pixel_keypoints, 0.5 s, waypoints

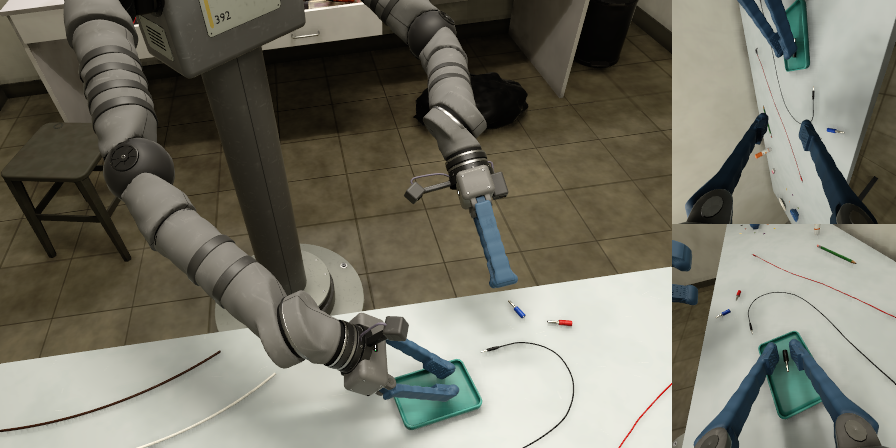R 157 228 746, 85 38 37, -1 71 -70, 18. L 247 78 766, 24 95 -18, 22 13 97, 50. Camera 740, -8 -70 -71

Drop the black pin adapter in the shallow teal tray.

R484626462555634481559699449 L640463500
